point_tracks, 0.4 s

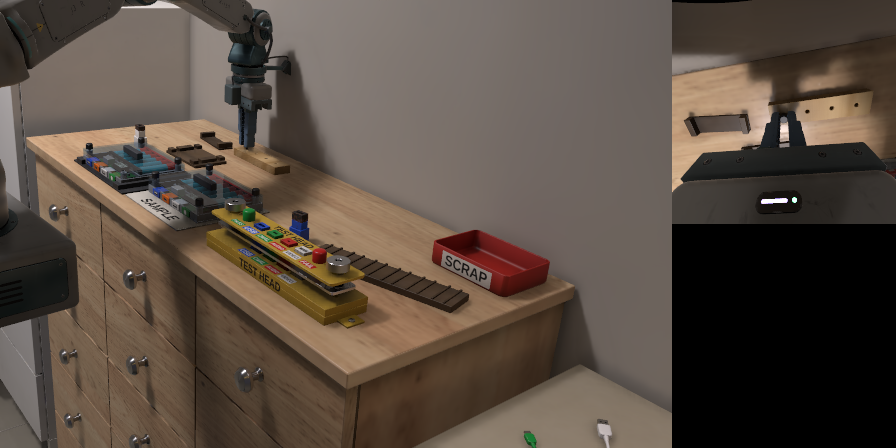R -181 -171 1510, -7 93 36, 57 33 -75, 11. Base. Camera 1336, 7 -93 -36
0: (247.5, 79.9, 1.467)
1: (242.3, 137.1, 1.521)
2: (249.6, 140.9, 1.498)
base: (0.000, 0.000, 0.000)

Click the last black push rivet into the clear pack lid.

0: (238.8, 55.6, 1.430)
1: (235.2, 115.7, 1.480)
2: (239.9, 118.0, 1.465)
